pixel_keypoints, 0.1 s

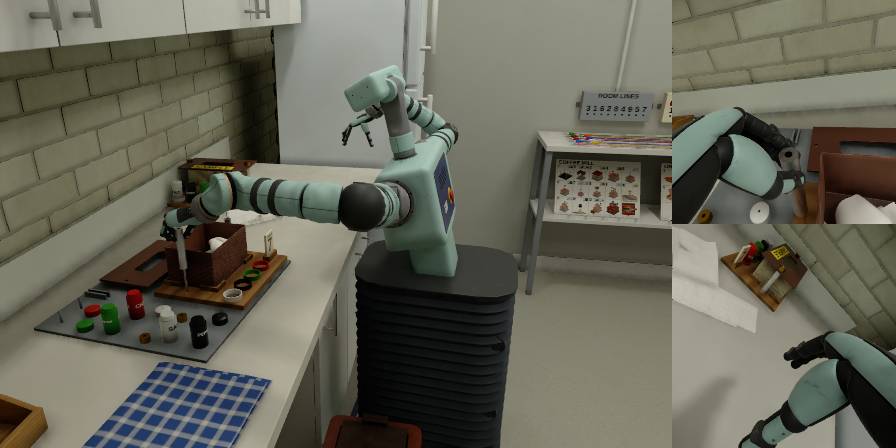R 79 -288 1876, 1 93 38, -95 -10 28, 81, tips 13 -10 103, 18 89 104, 3 90 105. L -355 25 1186, -23 55 80, 95 -5 31, 10, tips 12 -27 104, 20 -48 105, 5 -50 105. Base. Camera 640, -1 -93 -38

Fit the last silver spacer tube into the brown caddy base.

R521329500534380500507378500t500500500 L345491512350534509341536512t501481493i498508497m500510495 B500500500
